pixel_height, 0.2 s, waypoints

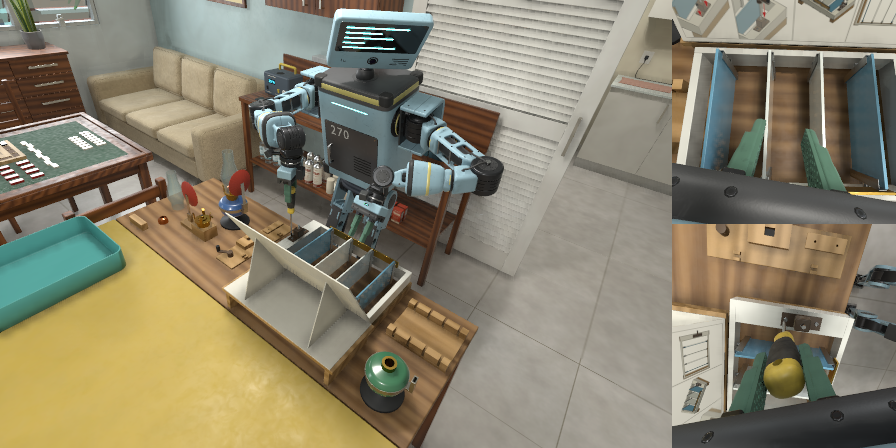R -106 674 1061, -1 100 0, 28 0 96, 33. L 123 746 955, -34 84 -42, -66 10 74, 39. Base. Camera 942, 4 59 80, 100 -7 0

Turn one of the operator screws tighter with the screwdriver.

R290184300500500500467 L343227203502518502500 B500500500
